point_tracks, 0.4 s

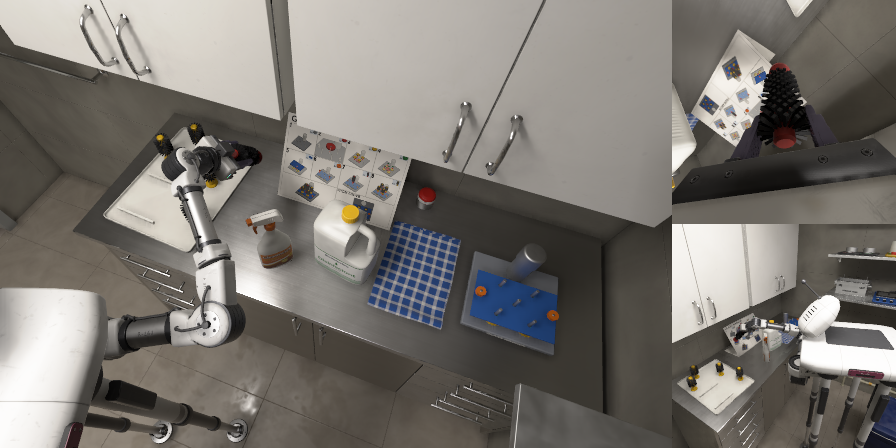R -266 -196 1064, 39 -29 88, -63 -78 3, 55. Base. Camera 1124, 3 -53 -85
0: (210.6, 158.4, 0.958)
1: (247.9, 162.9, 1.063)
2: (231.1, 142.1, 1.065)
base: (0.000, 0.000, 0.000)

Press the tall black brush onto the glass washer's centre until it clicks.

0: (215.4, 158.8, 0.946)
1: (252.0, 159.4, 1.048)
2: (237.2, 141.3, 1.048)
